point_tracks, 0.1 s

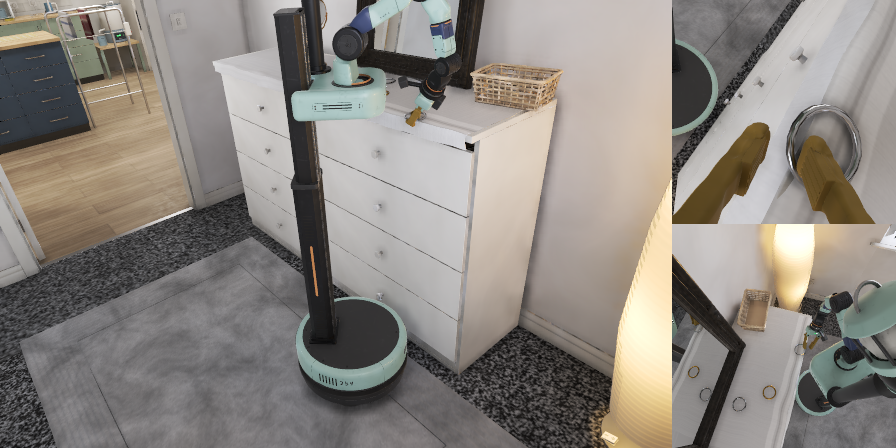R 235 -322 1414, -25 41 88, 48 -73 48, 22. Camera 1495, -7 -85 -52
0: (429.9, 90.0, 1.309)
1: (410.2, 120.7, 1.404)
2: (415.8, 111.9, 1.424)

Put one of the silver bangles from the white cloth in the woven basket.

0: (428.7, 94.8, 1.304)
1: (409.9, 123.9, 1.404)
2: (415.1, 114.2, 1.422)
